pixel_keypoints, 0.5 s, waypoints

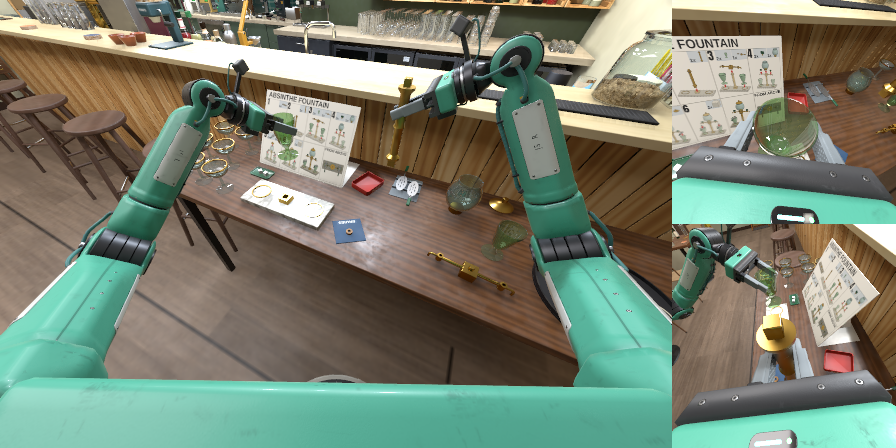R 143 -257 512, -77 7 63, 43 -67 61, 22. L -144 -280 639, 69 -4 73, 60 59 -54, 69. Base. Camera 587, 0 -67 -75

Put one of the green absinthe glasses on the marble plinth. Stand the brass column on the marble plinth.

R620295499560334512562329486 L408332499456360504443346495 B502539514
